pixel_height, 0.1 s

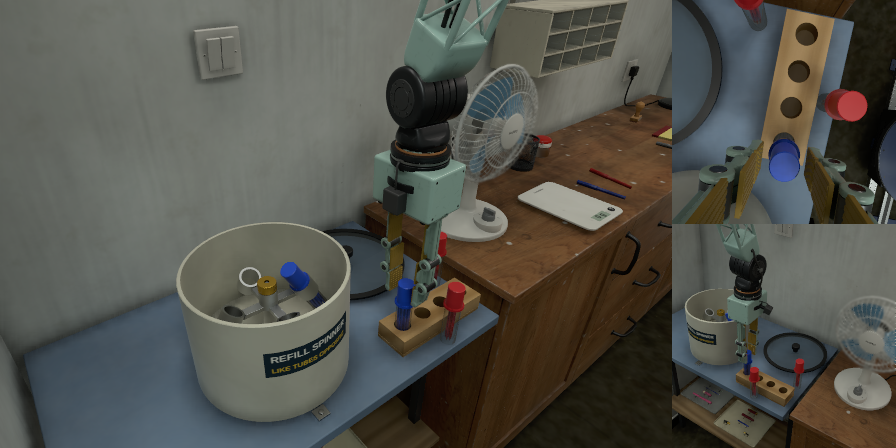R 127 520 643, 0 100 0, 66 0 -75, 49. Camera 658, 0 52 85, 100 0 0

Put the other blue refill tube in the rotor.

R406286132500500500500
